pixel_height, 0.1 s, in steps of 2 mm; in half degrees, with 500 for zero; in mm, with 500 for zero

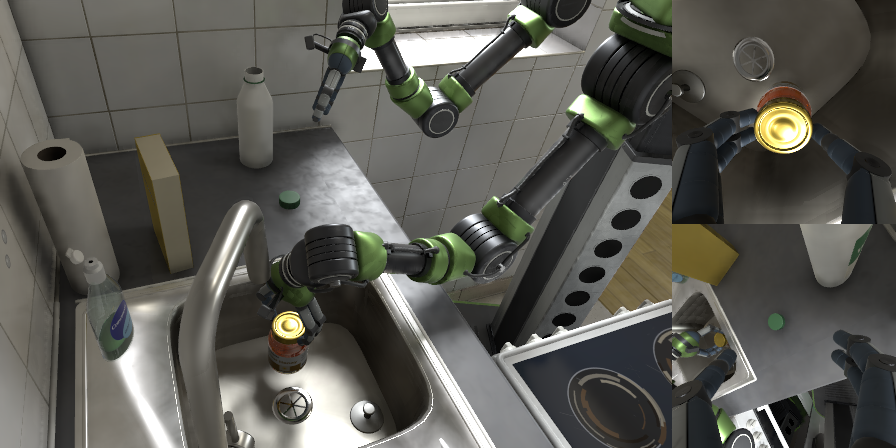R 8 503 932, -34 89 -31, 7 35 94, 106, tips 0 -62 145, 12 61 147, -12 61 146. L -25 727 548, 0 100 1, -84 0 54, 56, tips 0 37 145, 12 -36 146, -12 -36 146. Camera 1675, 5 66 75, 100 -8 0

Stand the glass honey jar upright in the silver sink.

R319109586500500500501t500500500i500500500m500500500 L288325471500500500485t500476495i500521495m500521495
